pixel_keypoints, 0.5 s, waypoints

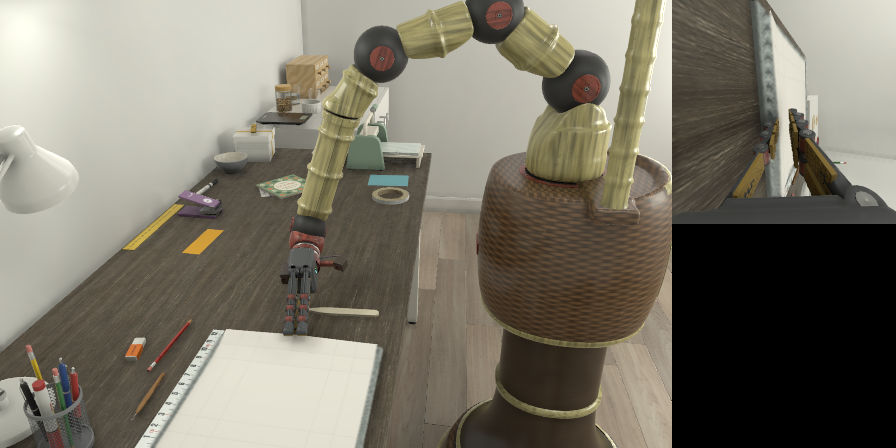R -76 207 1130, -5 71 -70, -10 -70 -71, 16. Camera 693, -3 -91 -42

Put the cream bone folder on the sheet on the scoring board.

R470555517466632519463616520
